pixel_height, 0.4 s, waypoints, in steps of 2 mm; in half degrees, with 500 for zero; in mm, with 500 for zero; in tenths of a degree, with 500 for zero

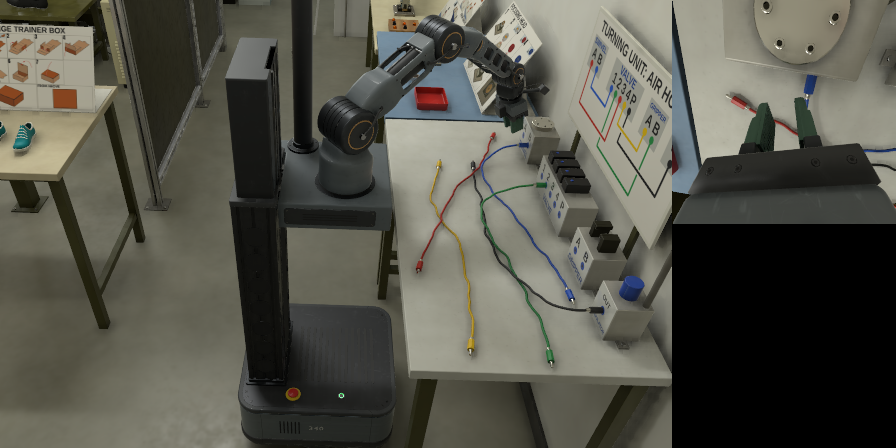R 576 889 1590, 32 94 11, 31 0 -95, 28. Base. Camera 1843, 2 63 77, 100 -3 0

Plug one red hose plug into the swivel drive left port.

R503117477496448506500 B500500500
